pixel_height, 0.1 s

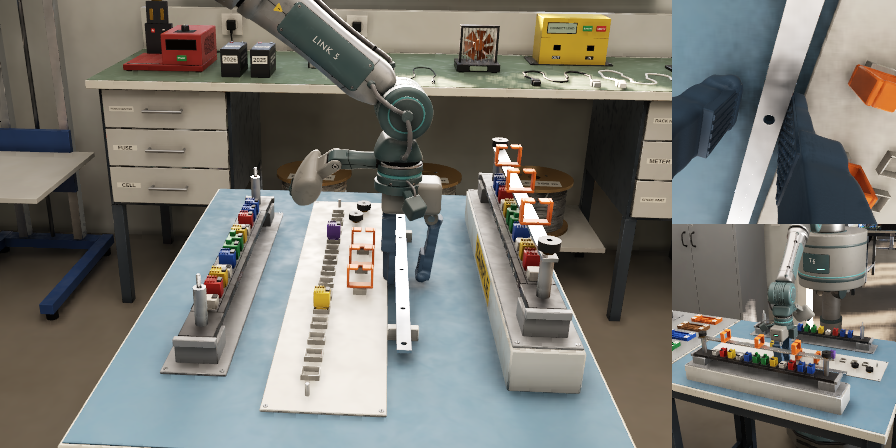R 91 491 1018, -1 100 0, -100 -1 6, 30. Base. Camera 504, 0 38 93, 100 -1 0

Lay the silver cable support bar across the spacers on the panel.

R395272013500500500500 B500500500
